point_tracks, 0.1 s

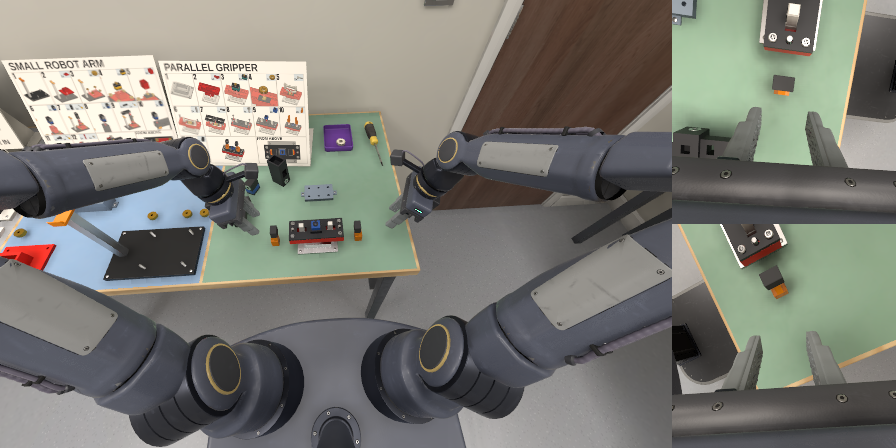R 139 -21 653, -38 45 81, 28 -77 57, 42. L -200 -6 652, 30 48 82, 12 84 -53, 42. Base. Head -4 58. Camera 671, 0 -53 -85
0: (424.6, 186.2, 0.556)
1: (390.3, 224.0, 0.635)
2: (394.4, 204.8, 0.670)
10: (220.0, 192.3, 0.554)
11: (251.9, 231.6, 0.636)
12: (253.1, 210.2, 0.669)
base: (0.000, 0.000, 0.000)
head: (-0.071, 1.014)

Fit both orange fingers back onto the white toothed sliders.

0: (412.3, 189.0, 0.588)
1: (381.4, 226.8, 0.661)
2: (379.6, 206.6, 0.695)
10: (215.1, 198.9, 0.576)
11: (251.0, 234.9, 0.654)
12: (253.1, 213.7, 0.687)
